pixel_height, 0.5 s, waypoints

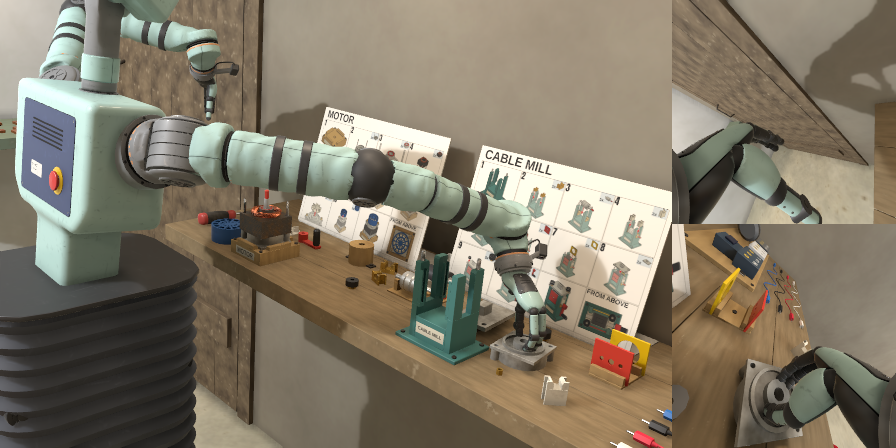R 360 574 1157, 0 100 0, 24 0 -97, 29, tips 13 19 104, 18 60 105, 3 61 105. L -304 350 1896, 0 100 0, 12 0 -99, 81, tips 13 10 103, 18 -89 104, 3 -90 105. Base. Camera 612, 2 32 95, 100 -6 0

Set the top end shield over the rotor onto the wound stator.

R525331052500500500485t501511498i499493499m500494499 L209112262500500500500t500500500i500500500m500500500 B500500500
